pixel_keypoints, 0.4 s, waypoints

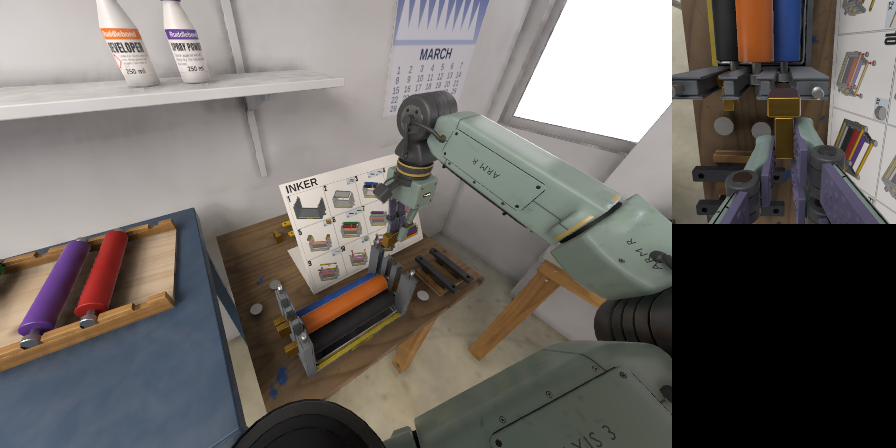R 145 16 516, 0 77 64, -52 -54 66, 10. Base. Head -15 39. Camera 1355, 0 -77 -64

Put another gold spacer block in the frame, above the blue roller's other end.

R571452524563521528558514514 B500500500
